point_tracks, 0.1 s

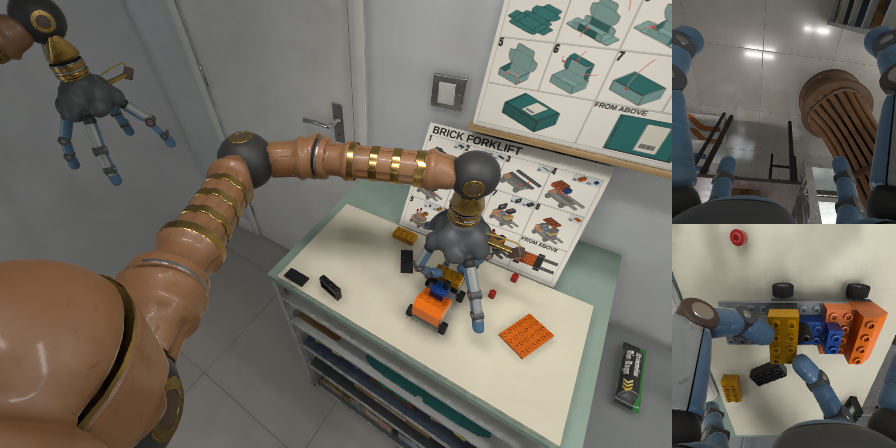R 260 112 777, 9 69 72, -98 17 -4, 34, tips 0 -27 162, 144 0 159, 0 27 162, -142 0 161. L -511 -173 811, 9 70 71, 95 -26 14, 195, tips 0 110 179, 110 0 179, 0 -110 179, -110 0 179. Base. Camera 748, -9 -69 -71
0: (457.0, 237.2, 0.691)
1: (459.7, 269.8, 0.778)
2: (436.6, 273.9, 0.776)
3: (0.000, -0.027, 0.162)
4: (0.144, 0.000, 0.159)
5: (0.000, 0.027, 0.162)
6: (-0.142, 0.000, 0.161)
10: (91.4, 103.2, 0.725)
11: (167.5, 140.4, 0.826)
12: (73.6, 161.4, 0.795)
13: (0.000, 0.110, 0.179)
14: (0.110, 0.000, 0.179)
15: (0.000, -0.110, 0.179)
16: (-0.110, 0.000, 0.179)
base: (0.000, 0.000, 0.000)

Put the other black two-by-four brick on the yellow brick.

0: (456.6, 232.6, 0.685)
1: (459.3, 266.1, 0.771)
2: (435.9, 269.8, 0.770)
3: (0.000, -0.027, 0.163)
4: (0.146, 0.000, 0.158)
5: (0.000, 0.027, 0.163)
6: (-0.146, 0.000, 0.157)
10: (91.6, 103.3, 0.726)
11: (167.6, 140.5, 0.826)
12: (73.7, 161.5, 0.796)
